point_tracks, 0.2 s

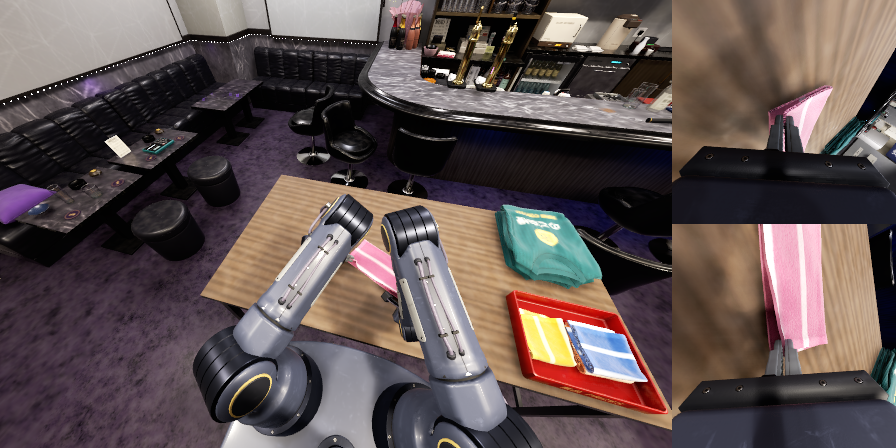R 249 267 817, 17 -4 98, 49 -86 -12, 3. L 59 141 922, 65 28 70, 50 -86 -11, 3. Base. Camera 822, 0 -64 -76
0: (408.1, 309.9, 0.699)
1: (401.5, 298.6, 0.819)
2: (404.8, 293.5, 0.816)
10: (329.9, 251.6, 0.838)
11: (350.7, 255.0, 0.921)
12: (348.0, 259.6, 0.923)
base: (0.000, 0.000, 0.000)

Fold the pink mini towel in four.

0: (407.2, 310.8, 0.696)
1: (399.9, 300.5, 0.816)
2: (404.8, 292.9, 0.812)
10: (329.4, 251.7, 0.836)
11: (351.0, 253.9, 0.919)
12: (346.9, 260.8, 0.922)
